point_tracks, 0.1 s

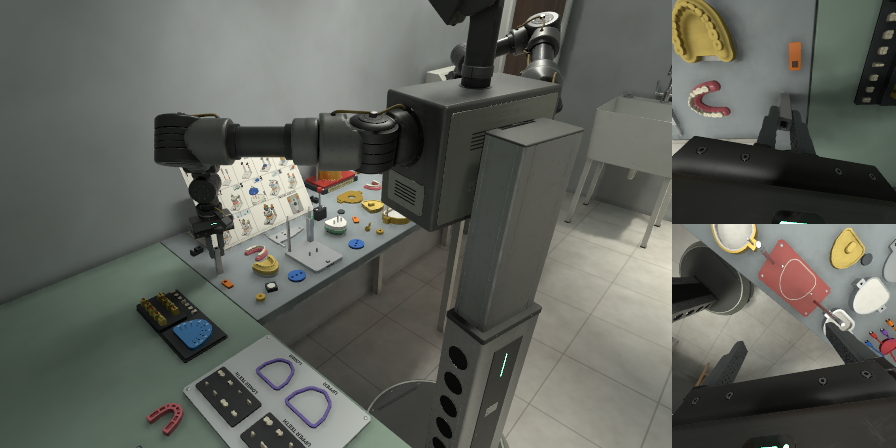R 410 -291 1523, 0 87 49, -13 -49 86, 110. L -344 81 1232, 0 87 50, -86 26 -44, 17. Base. Camera 755, 0 -87 -50
0: (454.9, 107.6, 1.464)
1: (457.0, 147.6, 1.467)
2: (443.7, 135.6, 1.579)
10: (209.4, 214.7, 1.172)
11: (209.2, 253.1, 1.223)
12: (222.0, 249.4, 1.240)
base: (0.000, 0.000, 0.000)

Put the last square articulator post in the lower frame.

0: (455.0, 107.6, 1.464)
1: (457.1, 147.6, 1.467)
2: (443.7, 135.7, 1.579)
10: (208.7, 210.6, 1.166)
11: (211.6, 248.5, 1.221)
12: (218.4, 246.5, 1.230)
